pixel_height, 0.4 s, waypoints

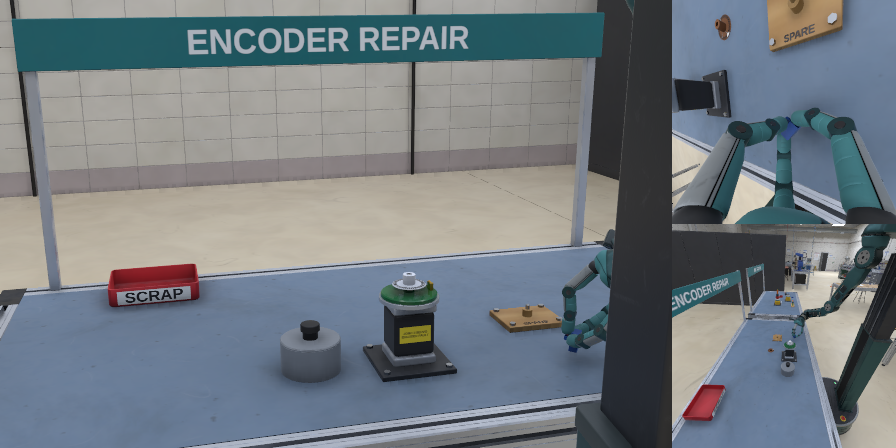R 339 430 1021, -57 79 23, 71 61 -35, 12, tips 0 -4 150, 16 9 151, -17 10 152. Base. Camera 476, 0 25 97, 100 1 0

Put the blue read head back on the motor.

R574336035502499506488t500506497i486492492m515491492 B500500500
